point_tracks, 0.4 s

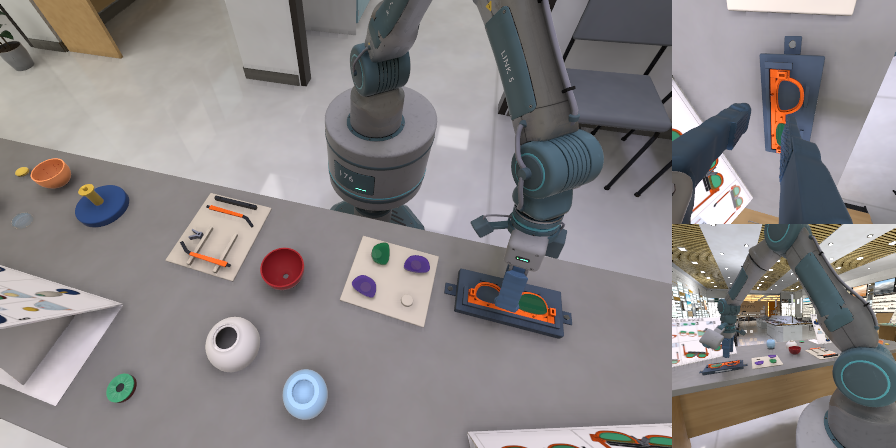R 316 104 595, 14 73 67, 52 -63 58, 42. Base. Camera 644, -5 -55 -83
0: (528.7, 233.7, 0.515)
1: (508.0, 294.3, 0.577)
2: (515.6, 269.1, 0.613)
base: (0.000, 0.000, 0.000)

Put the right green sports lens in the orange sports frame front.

0: (461.8, 199.9, 0.554)
1: (443.6, 262.8, 0.607)
2: (468.3, 250.1, 0.629)
